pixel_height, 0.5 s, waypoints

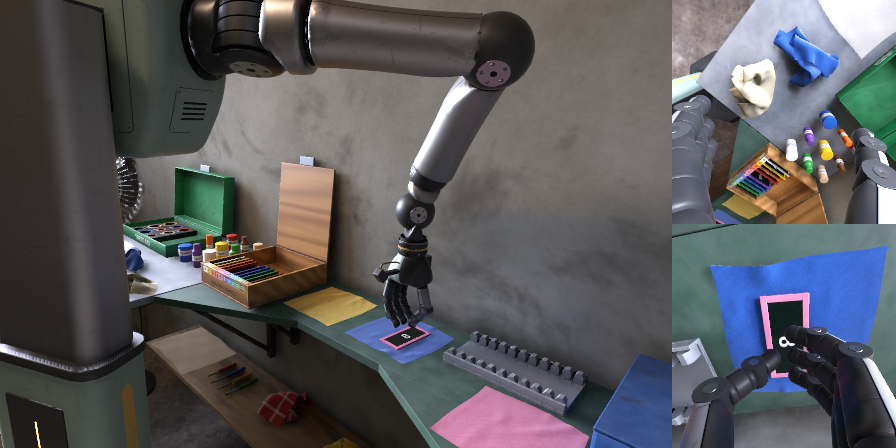R 160 407 829, 0 100 1, -64 -1 77, 5, tips 0 -12 143, 23 10 145, 0 10 145, -23 10 145. L -600 151 1177, 0 100 -1, 8 1 100, 126, tips 0 76 145, 23 -74 147, 0 -74 147, -23 -74 147. Base. Camera 454, 1 24 97, 100 -2 0

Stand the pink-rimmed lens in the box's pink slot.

R407319044501500501506t500497502i500503501m500503501r500503501 L115169303 B500499500
